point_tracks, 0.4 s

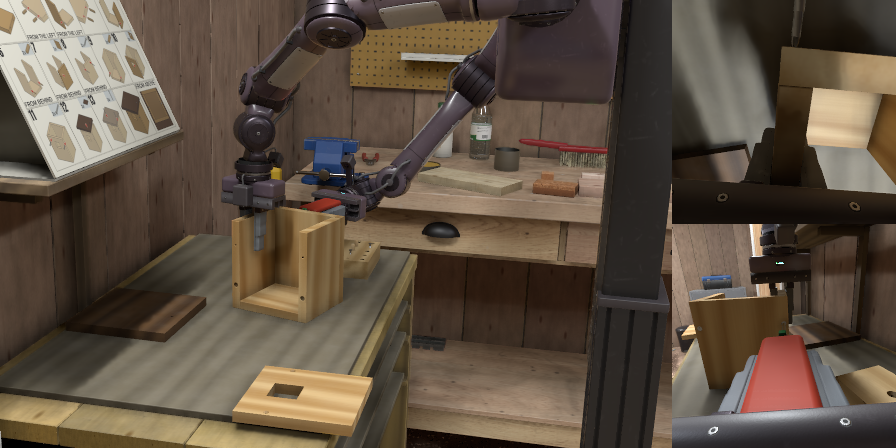R -43 -20 1871, -50 21 -84, -86 -18 47, 42. L -153 35 1684, -3 97 23, 88 14 -46, 16. Base. Camera 595, 2 -97 -26
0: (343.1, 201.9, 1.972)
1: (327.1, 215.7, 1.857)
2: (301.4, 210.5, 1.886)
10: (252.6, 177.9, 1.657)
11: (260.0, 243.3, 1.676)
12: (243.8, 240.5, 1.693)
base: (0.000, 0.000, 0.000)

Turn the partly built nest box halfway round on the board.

0: (344.0, 201.3, 1.972)
1: (326.3, 214.2, 1.858)
2: (304.6, 210.5, 1.883)
10: (253.4, 177.5, 1.655)
11: (258.1, 242.0, 1.681)
12: (249.2, 240.3, 1.691)
